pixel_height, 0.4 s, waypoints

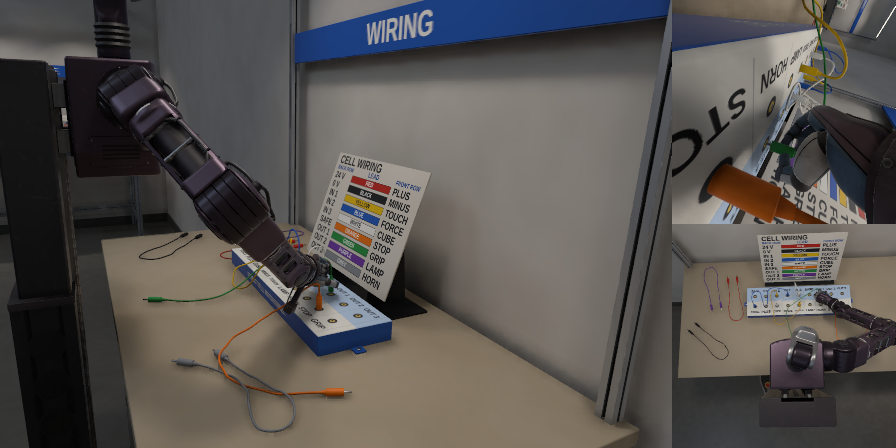R 7 415 1057, 78 48 40, -46 0 89, 2, tips 9 28 90, 15 47 91, 6 38 53, -9 37 46, -19 36 42. Base. Camera 481, 1 25 97, 100 -3 0

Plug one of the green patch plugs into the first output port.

R333283067500500499510t500492501i499510500m500499504r500498503l500499503 B500500500
